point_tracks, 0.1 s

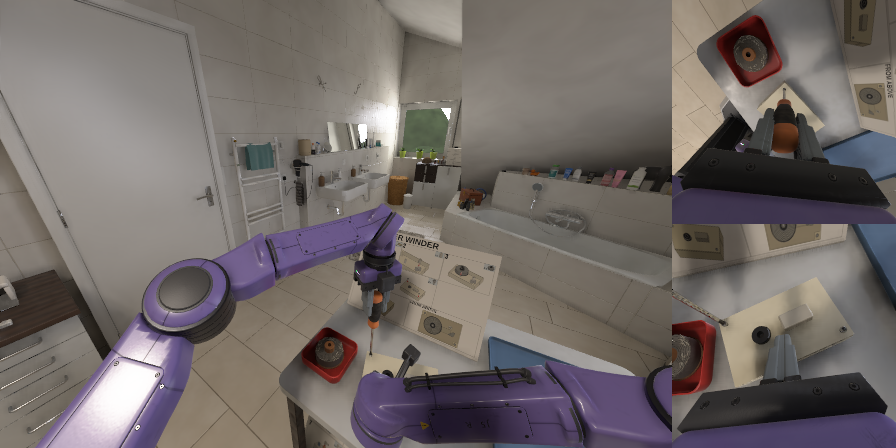R 140 374 504, 36 46 81, 85 20 -49, 0. L 92 197 536, 0 92 38, 94 -12 31, 29. Base. Camera 591, 0 -93 -38
0: (388.5, 398.6, 0.407)
1: (392.8, 386.5, 0.509)
2: (401.5, 391.5, 0.499)
10: (377.3, 262.4, 0.490)
11: (382.6, 303.1, 0.543)
12: (364.3, 308.0, 0.528)
base: (0.000, 0.000, 0.000)

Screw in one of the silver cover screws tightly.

0: (388.2, 400.1, 0.412)
1: (392.4, 389.1, 0.513)
2: (401.1, 394.1, 0.504)
10: (376.8, 263.0, 0.495)
11: (377.4, 306.9, 0.537)
12: (369.2, 304.9, 0.543)
